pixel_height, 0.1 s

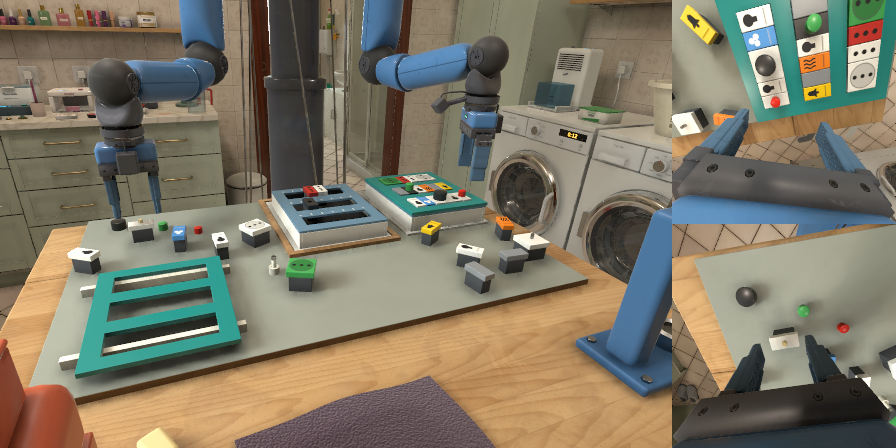R -363 308 734, 0 100 0, 92 0 40, 58. L 297 262 885, 0 100 0, 3 0 100, 94. Base. Camera 386, 1 41 91, 100 -2 0

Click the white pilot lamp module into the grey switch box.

R137208075500500500500 L470167123 B500500500
